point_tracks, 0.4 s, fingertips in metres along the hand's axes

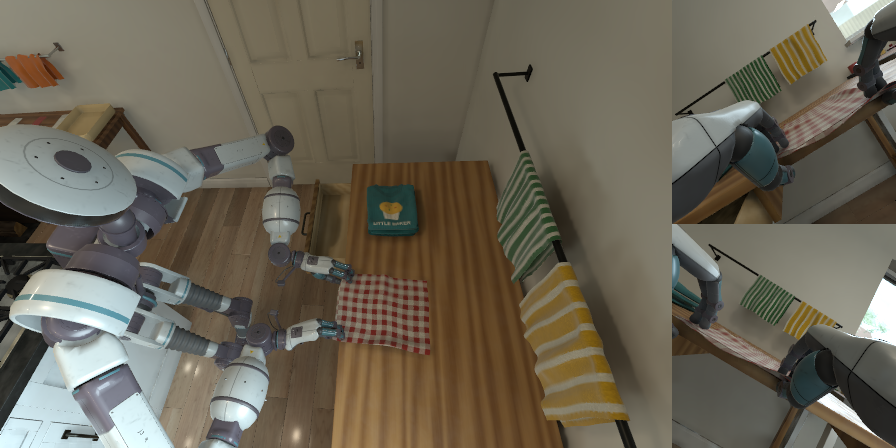R 1 373 1099, 82 31 48, 57 -48 -66, 6, tips 22 49 151, 30 75 154, 6 77 154. L 25 209 1218, 70 51 50, -69 31 66, 35, tips 22 -34 153, 30 -89 154, 6 -89 155. Base. Camera 1886, -12 -58 -81
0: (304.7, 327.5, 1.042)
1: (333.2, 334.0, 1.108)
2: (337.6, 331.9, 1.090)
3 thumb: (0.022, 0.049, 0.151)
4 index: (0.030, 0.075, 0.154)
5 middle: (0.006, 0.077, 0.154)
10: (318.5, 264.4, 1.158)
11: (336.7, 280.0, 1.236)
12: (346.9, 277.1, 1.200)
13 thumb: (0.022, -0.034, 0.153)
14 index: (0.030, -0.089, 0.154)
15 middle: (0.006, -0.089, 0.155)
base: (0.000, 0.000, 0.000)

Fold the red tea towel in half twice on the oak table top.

0: (304.0, 327.8, 1.045)
1: (333.4, 333.8, 1.108)
2: (336.6, 332.2, 1.094)
3 thumb: (0.022, 0.050, 0.151)
4 index: (0.030, 0.071, 0.152)
5 middle: (0.006, 0.074, 0.152)
10: (315.4, 265.4, 1.168)
11: (337.1, 280.0, 1.236)
12: (344.4, 277.3, 1.205)
13 thumb: (0.022, -0.037, 0.153)
14 index: (0.030, -0.079, 0.154)
15 middle: (0.006, -0.082, 0.155)
